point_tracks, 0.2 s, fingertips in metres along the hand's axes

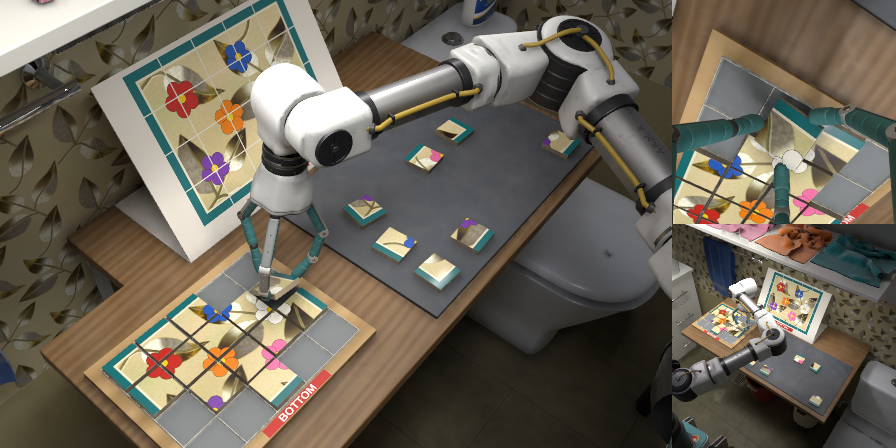R -90 77 1023, -12 76 64, 76 49 -43, 51, tips 0 -28 199, 30 14 200, -31 15 200. Base. Camera 859, 1 -67 -74
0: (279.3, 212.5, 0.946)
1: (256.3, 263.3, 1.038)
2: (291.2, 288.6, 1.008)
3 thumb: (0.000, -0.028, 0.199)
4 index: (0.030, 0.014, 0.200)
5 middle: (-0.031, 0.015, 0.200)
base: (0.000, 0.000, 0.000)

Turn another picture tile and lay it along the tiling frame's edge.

0: (284.8, 216.5, 0.948)
1: (260.9, 265.8, 1.038)
2: (288.3, 287.3, 1.017)
3 thumb: (0.000, -0.027, 0.199)
4 index: (0.023, 0.013, 0.198)
5 middle: (-0.024, 0.014, 0.199)
